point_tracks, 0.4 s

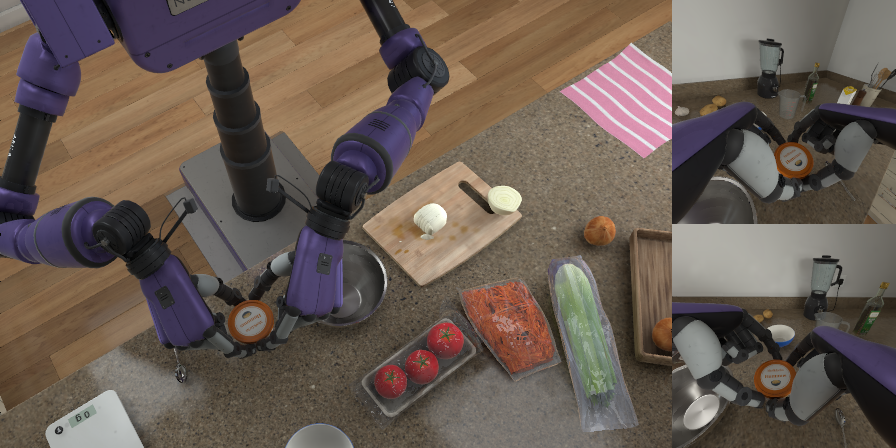R -197 220 1469, 57 34 75, 20 83 -52, 48, tips 27 32 218, 27 132 219, 11 79 110, -17 75 98, -39 73 89. L -160 200 1451, -61 53 59, -20 -83 53, 58, tips 26 -26 218, 26 -140 219, 11 -79 109, -18 -75 98, -39 -73 89. Camera 2400, -6 -53 -85
0: (203.4, 312.1, 1.379)
1: (241.3, 311.3, 1.486)
2: (245.4, 339.7, 1.451)
3: (0.027, 0.032, 0.218)
4: (0.027, 0.132, 0.219)
5: (0.011, 0.079, 0.110)
6: (-0.017, 0.075, 0.098)
7: (-0.039, 0.073, 0.089)
10: (292.2, 290.5, 1.381)
11: (257.2, 300.8, 1.472)
12: (262.4, 333.6, 1.431)
13: (0.026, -0.026, 0.218)
14: (0.026, -0.140, 0.219)
15: (0.011, -0.079, 0.109)
16: (-0.018, -0.075, 0.098)
17: (-0.039, -0.073, 0.089)

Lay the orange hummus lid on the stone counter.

0: (203.4, 312.3, 1.379)
1: (241.7, 314.6, 1.482)
2: (244.9, 336.6, 1.455)
3: (0.029, 0.053, 0.214)
4: (0.029, 0.111, 0.215)
6: (-0.018, 0.075, 0.098)
7: (-0.038, 0.073, 0.089)
10: (291.5, 287.9, 1.372)
11: (256.8, 301.5, 1.459)
12: (260.9, 327.8, 1.426)
13: (0.028, -0.049, 0.215)
14: (0.029, -0.116, 0.216)
16: (-0.017, -0.075, 0.098)
17: (-0.037, -0.072, 0.090)
